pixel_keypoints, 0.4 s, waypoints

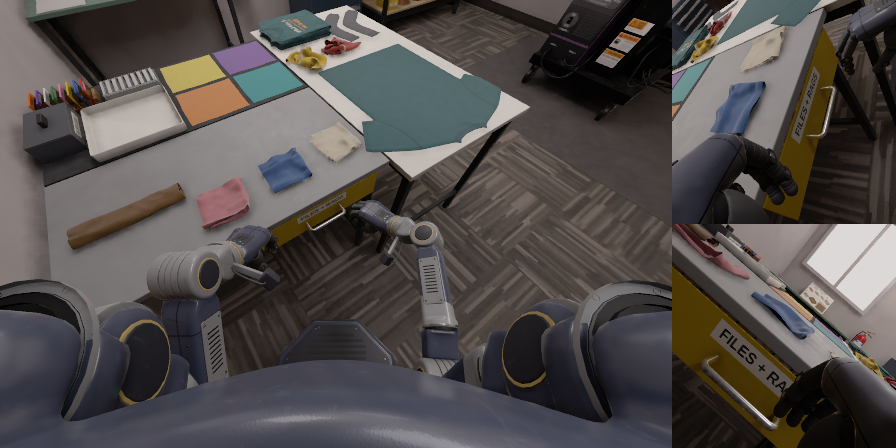R 72 -3 742, -32 18 93, -66 -75 -8, 33, tips 15 23 125, 21 71 125, 4 71 125, -13 72 122, -28 73 109. L -166 80 554, 0 50 87, -22 85 -48, 25, tips 15 -27 124, 24 -66 125, 7 -67 125, -10 -40 66, -22 -40 59. Base. Head 0 60. Camera 1370, 0 -50 -87

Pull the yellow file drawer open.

R504497576497514568487493565t500500500i500500500m500499500r500500500l500500500 L414514501426563497435534504t500501500i500500500m500500500r500500500l500500500 B500500500 E501500
